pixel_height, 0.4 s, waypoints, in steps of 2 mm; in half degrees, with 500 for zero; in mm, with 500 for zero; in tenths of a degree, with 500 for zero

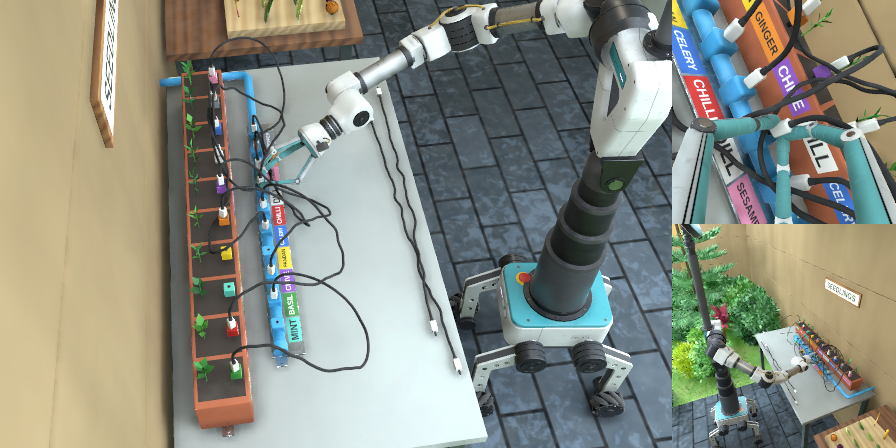R -188 1425 1269, -80 36 -48, -60 -42 69, 10, tips 0 -12 197, -6 8 193, -11 5 197. Base. Camera 2294, 0 78 62, 100 0 0

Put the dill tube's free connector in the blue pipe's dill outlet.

R259184426500500499571t500548473i462466465m557468459
